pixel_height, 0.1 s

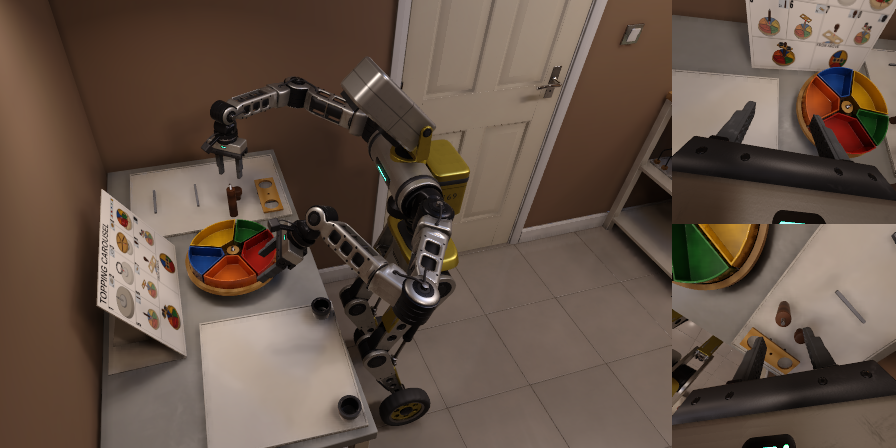R -302 1010 1334, 0 100 -3, -94 1 33, 52. L -151 969 900, -69 72 -5, -7 0 100, 76. Base. Camera 1188, 2 68 74, 100 -3 0

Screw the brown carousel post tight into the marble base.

R229175167503496499500 L264274230500490504504 B500500500
